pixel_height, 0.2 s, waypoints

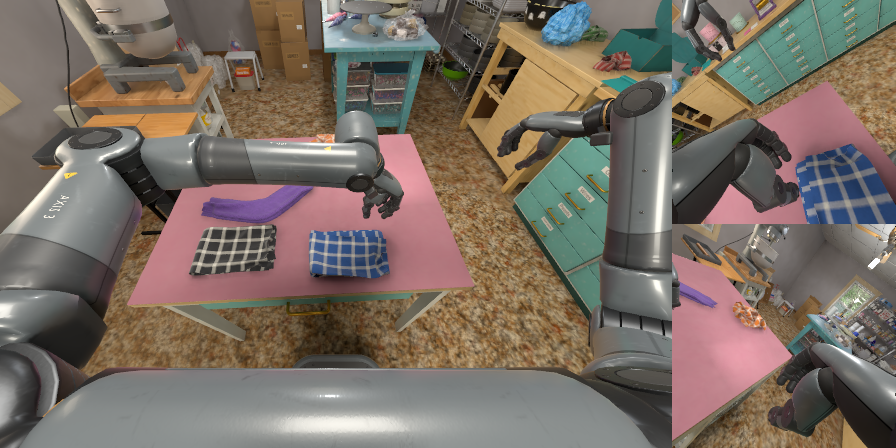R 421 340 439, -5 99 11, -42 -12 90, 30, tips 17 23 124, 26 70 125, 6 70 125, -15 70 121. L 100 441 351, -19 98 -6, -93 -20 -30, 30, tips 16 -24 124, 26 -70 125, 6 -70 125, -15 -70 121. Base. Head 0 54. Camera 696, 0 81 58, 100 0 0

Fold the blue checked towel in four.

R513156356500500500499t500500500i500500500m500500500r500500500 L364204270501486497501t500500500i500501500r500500500 B500500500 E500499
